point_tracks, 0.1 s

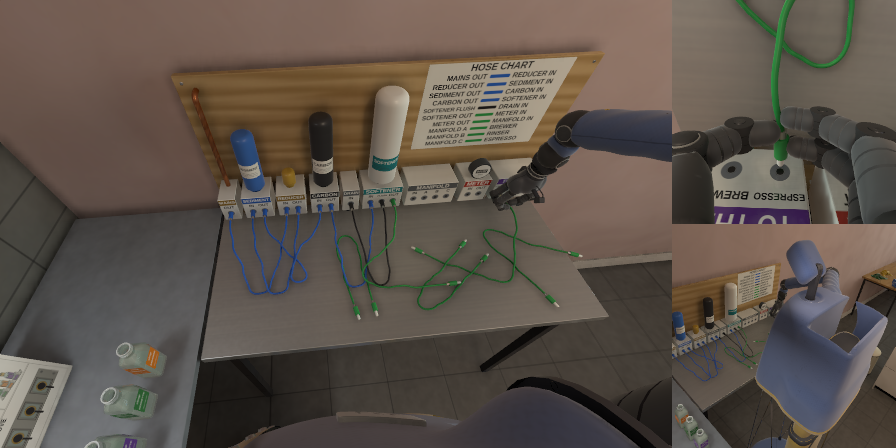R 599 -69 1078, -2 48 88, -100 8 -6, 2, tips 0 -15 159, 15 5 161, -15 13 161. Base. Head -9 51. Camera 890, -1 -62 -78
0: (523.4, 183.4, 0.973)
1: (507.3, 203.2, 1.079)
2: (501.5, 203.6, 1.077)
3: (0.000, -0.015, 0.159)
4: (0.015, 0.005, 0.161)
5: (-0.015, 0.013, 0.161)
base: (0.000, 0.000, 0.000)
head: (-0.157, 0.891)

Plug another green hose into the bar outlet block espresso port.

0: (523.5, 183.2, 0.972)
1: (507.2, 202.9, 1.079)
2: (501.7, 203.3, 1.077)
3: (0.000, -0.005, 0.153)
4: (0.015, -0.003, 0.156)
5: (-0.015, 0.004, 0.156)
head: (-0.156, 0.891)
